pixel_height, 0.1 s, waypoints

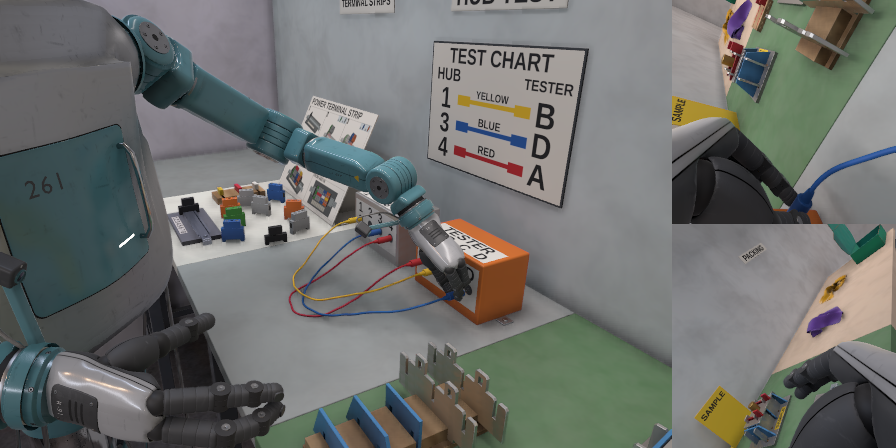R -93 269 353, 77 10 62, 62 10 -78, 96, tips 15 -12 123, 21 106 124, 4 106 125. L 197 444 760, 35 92 18, -49 1 87, 2, tips 15 -35 124, 16 -58 126, 6 -45 64. Base. Camera 512, -1 38 92, 100 2 0

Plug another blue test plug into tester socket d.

R232357242 L454289068500500500499t501493498i501508498m500500500 B500500500
